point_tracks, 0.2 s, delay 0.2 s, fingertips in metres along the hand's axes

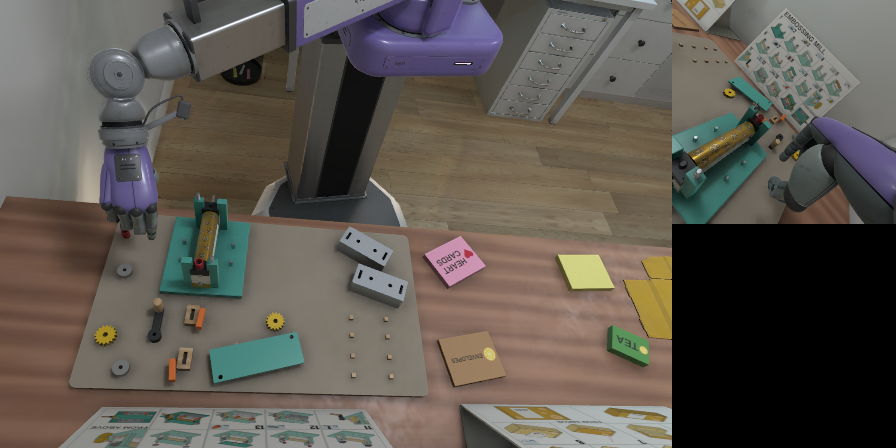R -299 -2 732, -17 58 79, 25 81 -54, 10, tips 15 27 122, 15 68 123, 6 36 87, -9 31 79, -18 32 70. Base. Camera 766, 18 -57 -81
0: (136.8, 172.0, 0.637)
1: (149.4, 214.6, 0.740)
2: (149.9, 229.4, 0.724)
3 thumb: (0.015, 0.027, 0.122)
4 index: (0.015, 0.068, 0.123)
5 middle: (0.006, 0.036, 0.087)
6 ring: (-0.009, 0.031, 0.079)
7 little: (-0.018, 0.032, 0.070)
base: (0.000, 0.000, 0.000)

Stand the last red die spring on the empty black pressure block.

0: (106.3, 175.5, 0.702)
1: (122.0, 213.2, 0.806)
2: (121.7, 227.0, 0.791)
3 thumb: (0.015, 0.028, 0.122)
5 middle: (0.006, 0.037, 0.087)
6 ring: (-0.009, 0.032, 0.077)
7 little: (-0.018, 0.033, 0.070)
